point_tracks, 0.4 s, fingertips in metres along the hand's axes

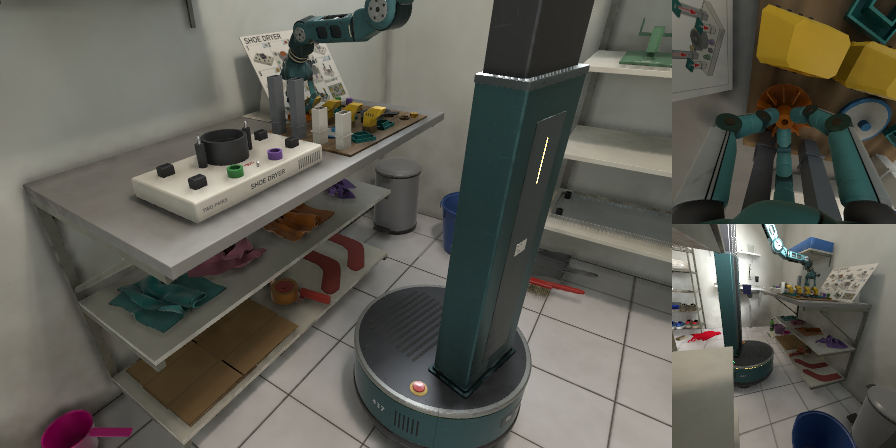R -118 -363 1295, 2 86 51, 62 39 -68, 15, tips 0 -15 151, 14 8 152, -14 8 151. Base. Camera 1199, -2 -86 -50
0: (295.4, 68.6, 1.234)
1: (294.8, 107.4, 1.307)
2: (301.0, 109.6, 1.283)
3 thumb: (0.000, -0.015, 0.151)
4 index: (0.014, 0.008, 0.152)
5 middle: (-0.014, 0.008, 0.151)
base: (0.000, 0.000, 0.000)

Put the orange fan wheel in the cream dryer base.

0: (292.7, 27.2, 1.177)
1: (293.7, 70.5, 1.245)
2: (297.5, 71.4, 1.231)
3 thumb: (0.000, -0.002, 0.145)
4 index: (-0.003, -0.001, 0.142)
5 middle: (0.003, -0.001, 0.142)
